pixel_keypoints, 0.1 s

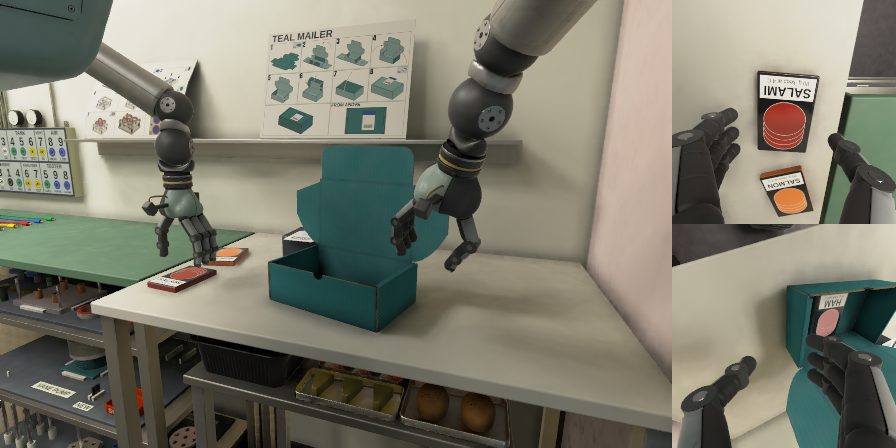R 146 41 631, -14 80 58, -82 -43 38, 59, tips 0 -42 145, 23 33 147, 0 35 147, -23 35 147. L -339 66 882, 0 98 22, -91 -9 40, 103, tips 0 61 145, 23 -60 147, 0 -60 147, -23 -60 147. Base. Camera 315, 0 -98 -21

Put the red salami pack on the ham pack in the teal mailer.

R613441500610551503571522497t500505500i500495500m500494500r500494500 L344463500327537501371547498t500501500i500500500m500500500r500500500 B500500500
